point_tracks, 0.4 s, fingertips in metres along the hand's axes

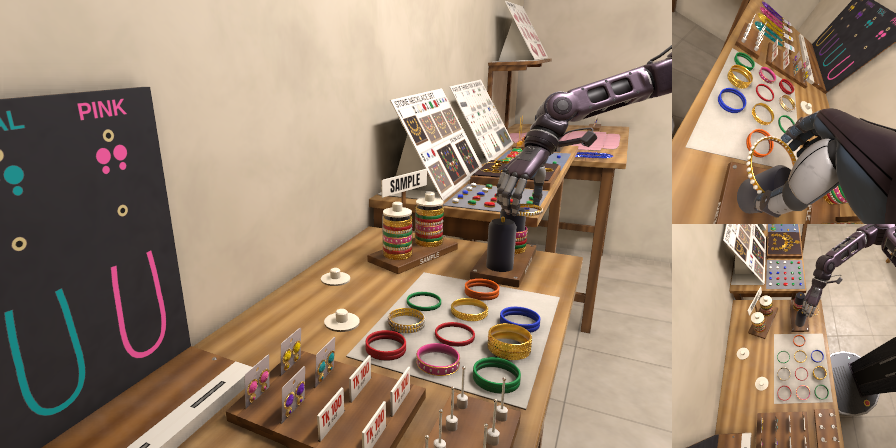R 378 -36 978, 4 95 32, -81 21 -54, 61, tips 13 3 105, 17 77 105, 3 77 105, -10 72 102, -23 73 91. Base. Camera 454, -4 -95 -32
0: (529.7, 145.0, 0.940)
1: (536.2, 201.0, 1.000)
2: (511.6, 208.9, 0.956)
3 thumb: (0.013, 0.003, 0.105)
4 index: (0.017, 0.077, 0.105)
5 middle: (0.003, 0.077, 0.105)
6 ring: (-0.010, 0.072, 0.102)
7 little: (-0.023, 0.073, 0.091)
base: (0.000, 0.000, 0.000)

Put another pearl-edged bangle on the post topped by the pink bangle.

0: (519.8, 137.5, 1.033)
1: (524.5, 189.6, 1.090)
2: (505.9, 195.2, 1.054)
3 thumb: (0.014, 0.015, 0.105)
4 index: (0.017, 0.069, 0.105)
5 middle: (0.003, 0.074, 0.105)
6 ring: (-0.010, 0.073, 0.102)
